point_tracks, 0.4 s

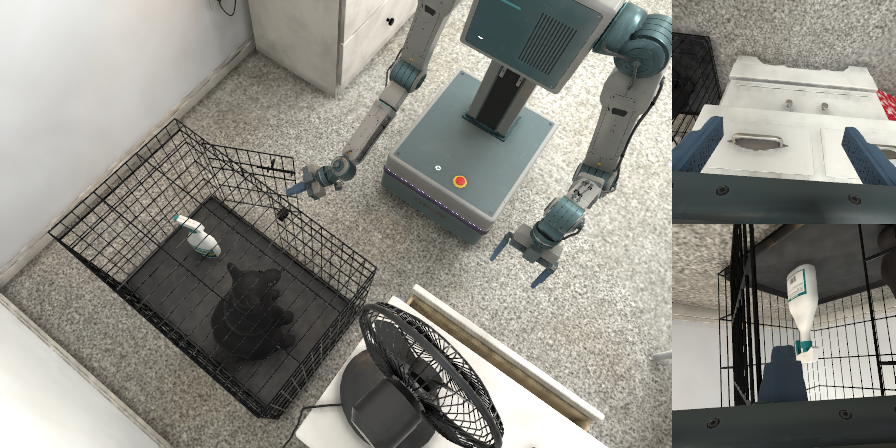R -156 -109 1649, -87 35 36, 21 91 -37, 0. L 459 117 1239, -29 66 69, 80 56 -20, 110. Camera 1742, 3 -39 -92
0: (319.3, 177.9, 1.606)
1: (288.8, 188.5, 1.653)
2: (289.8, 193.7, 1.645)
10: (540.5, 238.7, 1.156)
11: (535.9, 283.4, 1.226)
12: (491.4, 254.2, 1.252)

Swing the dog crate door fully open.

0: (313.7, 150.2, 1.654)
1: (283.2, 159.2, 1.698)
2: (283.8, 164.1, 1.690)
10: (540.5, 238.5, 1.156)
11: (535.9, 283.3, 1.226)
12: (491.5, 254.1, 1.252)
